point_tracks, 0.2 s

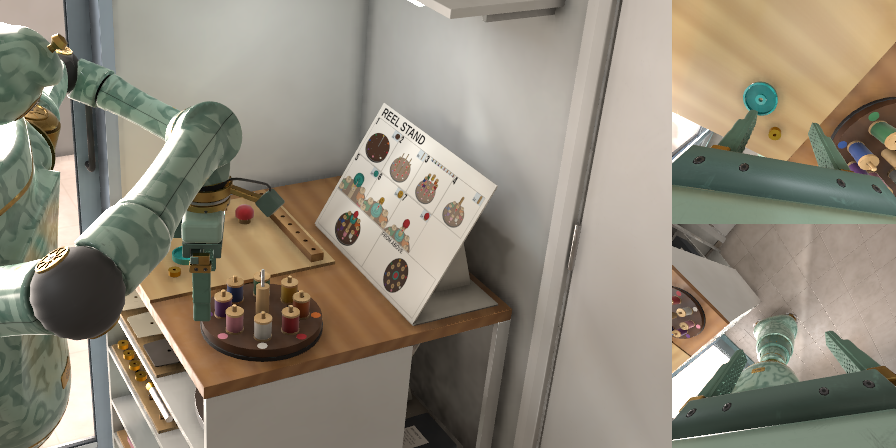R -168 79 1354, -5 88 48, 5 48 -88, 110. L -271 23 2053, -5 88 47, 74 35 -58, 72. Base. Camera 1086, 5 -88 -47
0: (203.3, 201.7, 1.297)
1: (207.1, 259.0, 1.411)
2: (200.7, 312.6, 1.297)
10: (195.0, 179.5, 1.997)
11: (212.0, 243.4, 2.027)
12: (180.6, 226.7, 2.080)
base: (0.000, 0.000, 0.000)

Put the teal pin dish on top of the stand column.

0: (203.6, 201.8, 1.297)
1: (207.4, 259.1, 1.411)
2: (201.0, 312.6, 1.297)
10: (185.9, 181.9, 2.029)
11: (202.7, 244.8, 2.060)
12: (172.0, 228.1, 2.113)
